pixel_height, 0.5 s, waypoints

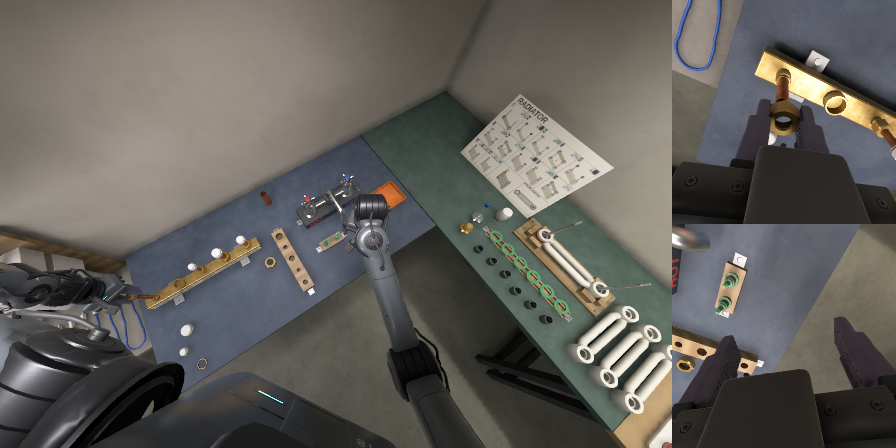R 82 714 237, 0 100 0, 93 0 -37, 94. L -657 776 57, 0 100 -1, 66 0 75, 27. Base. Head 22 69. Camera 945, 0 93 36, 100 0 0

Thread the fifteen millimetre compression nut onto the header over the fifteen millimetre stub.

R360235232 L130293165500499500473 B500500500 E501500
